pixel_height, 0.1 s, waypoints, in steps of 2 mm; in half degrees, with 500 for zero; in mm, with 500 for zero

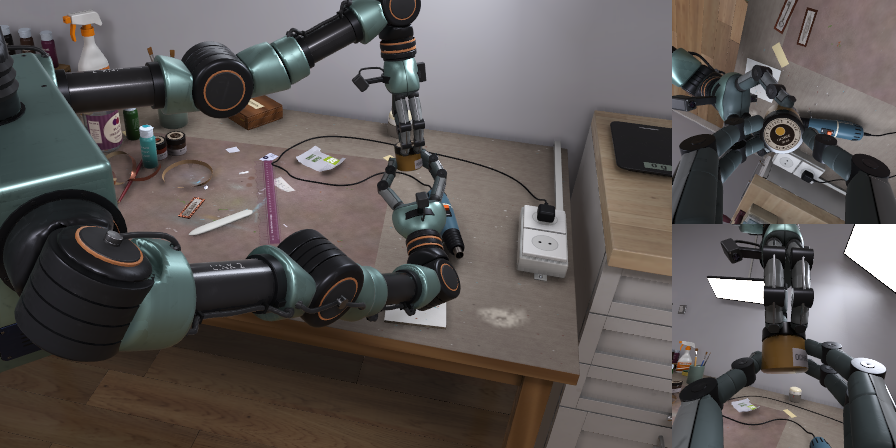R 152 641 1105, -12 -44 89, 98 -17 5, 36, tips 0 -27 145, 12 26 146, -12 26 146. L 147 605 1119, 17 96 -21, -13 23 96, 38, tips 0 27 145, 12 -28 146, -12 -27 146. Camera 1627, 2 57 82, 100 -4 0

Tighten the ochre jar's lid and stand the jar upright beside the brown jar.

R408162493499500500485t500524491i500480494m500481494 L406140511509549489486t500473490i500521494m500520494
